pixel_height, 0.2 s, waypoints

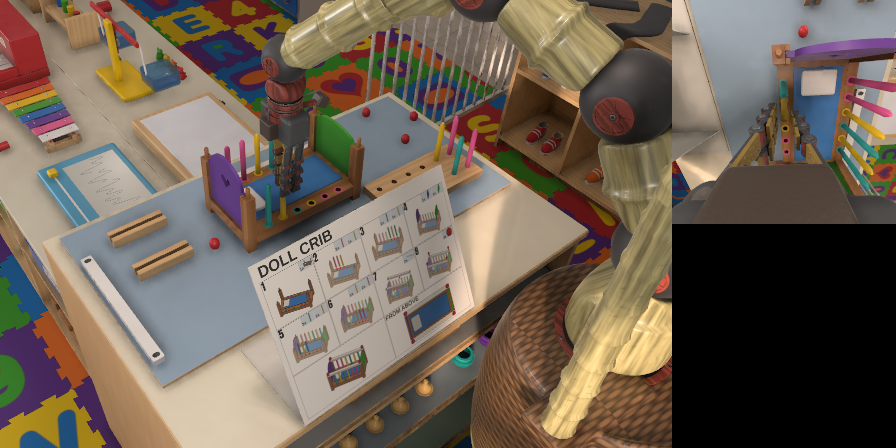R -57 885 1019, -1 100 0, -62 -1 78, 21. Base. Camera 1037, 4 70 71, 100 -5 0

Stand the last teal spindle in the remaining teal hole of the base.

R297166178500500500500 B500500500
